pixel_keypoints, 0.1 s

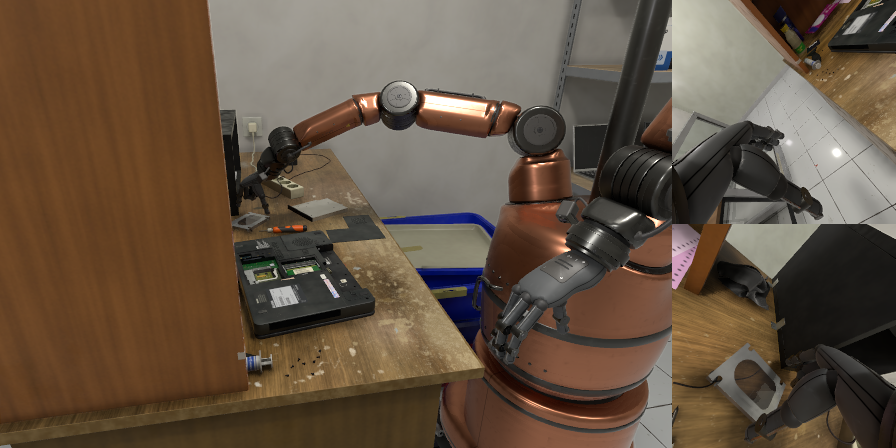R -231 -46 1198, -2 91 42, -88 -22 43, 61, tips 13 -11 103, 13 89 104, 5 36 62, -9 34 55. L 238 136 527, 1 91 40, 94 -14 30, 81, tips 13 10 103, 18 -89 104, 3 -89 105, -11 -90 102. Camera 483, 0 -92 -40

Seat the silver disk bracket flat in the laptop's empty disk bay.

R412417508427481509406475505t500503501i500497501m500500499r500500500 L711533500725651500658678500
